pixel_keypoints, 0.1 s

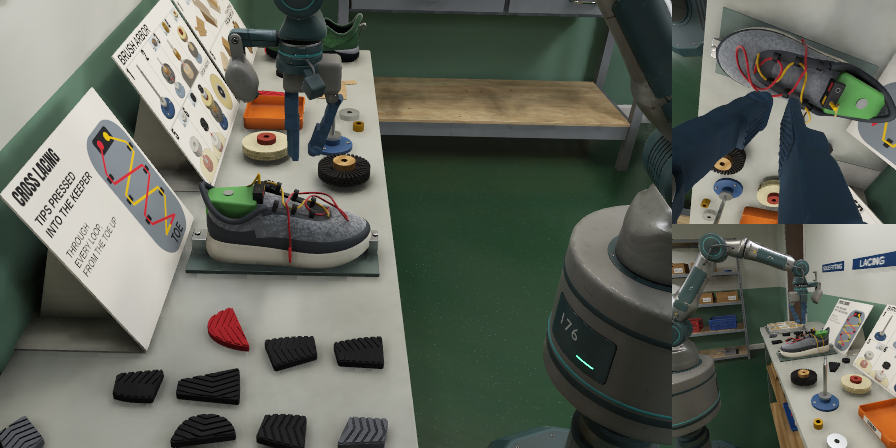R -57 -114 1037, -4 84 54, -100 -2 -4, 13. Base. Camera 1502, 2 -84 -54

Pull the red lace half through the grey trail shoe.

R465312475470425475448422475 B500500500
